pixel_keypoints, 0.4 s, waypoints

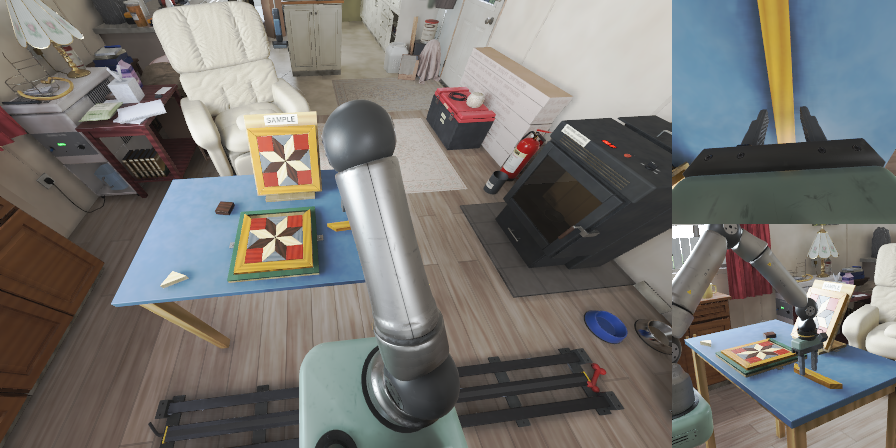R 63 -8 853, 0 62 78, 17 77 -61, 46. Base. Camera 689, 0 -62 -78

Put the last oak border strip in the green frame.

R518461500515489491517502509 B500500500
